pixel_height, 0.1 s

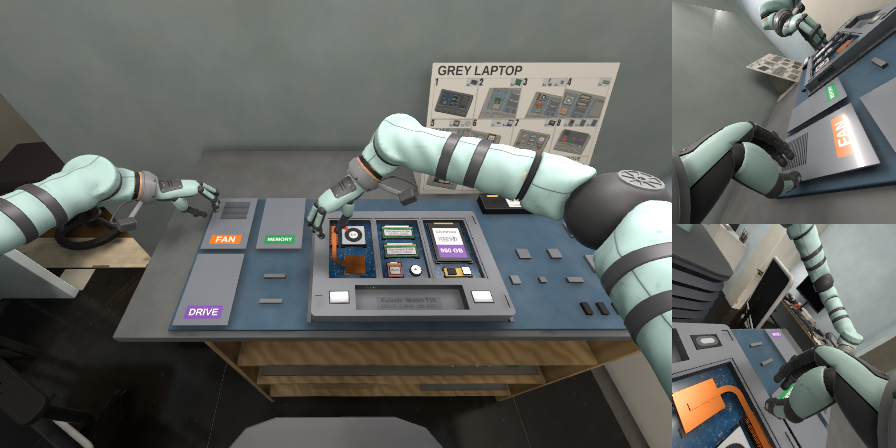R -13 432 342, -15 99 -7, -93 -16 -33, 20, tips 13 23 104, 20 56 105, 5 56 105. L -291 479 436, 24 96 14, -83 28 -49, 15, tips 13 -26 103, 20 -54 104, 5 -55 104. Base. Head 0 43. Camera 524, 0 77 64, 100 0 0

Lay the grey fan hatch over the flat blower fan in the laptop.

R302221086501528504499t500500500i500500500m500500500 L207210045500500500504t500504501i500499501m500500501 B500500500
